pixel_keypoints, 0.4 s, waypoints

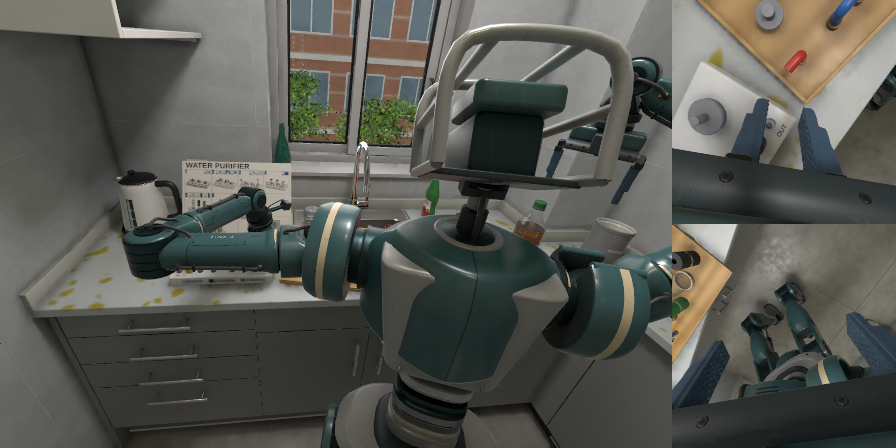R 505 -75 653, -7 86 50, 74 38 -55, 110. L -189 82 976, 15 70 69, 42 59 -69, 29. Base. Camera 686, 7 -86 -50

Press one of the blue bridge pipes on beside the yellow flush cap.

R771357500 L475492533470547513471531518
